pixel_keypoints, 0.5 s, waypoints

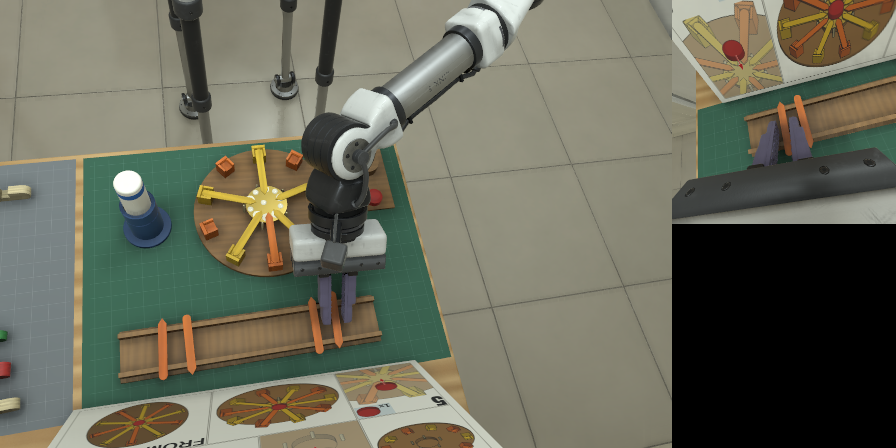R 0 114 687, -1 89 45, -98 7 -17, 16. Camera 694, 12 -43 -90

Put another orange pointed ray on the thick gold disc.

R499511508509630506489634508
